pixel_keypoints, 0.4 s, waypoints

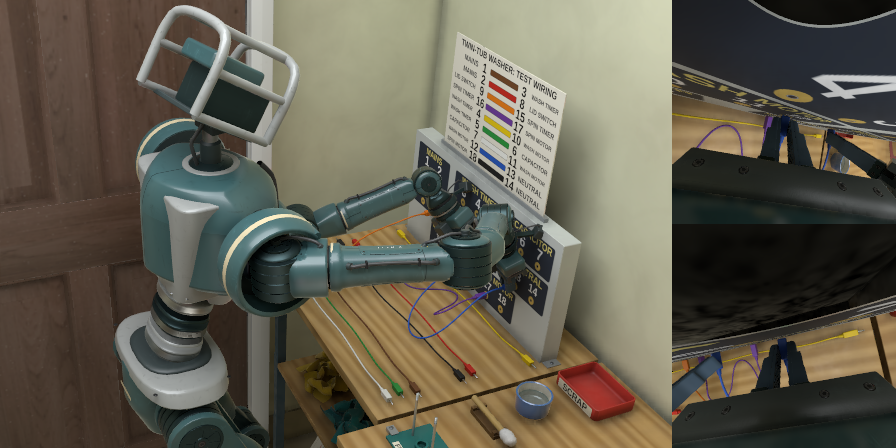R 368 128 1875, 25 65 71, 38 61 -69, 11. L 321 70 1972, 58 78 22, 38 -2 -93, 11. Base. Camera 1149, 5 -87 -49

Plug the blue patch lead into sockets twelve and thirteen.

R667534502672581500676590504 L614482502646544505642544500 B500500500
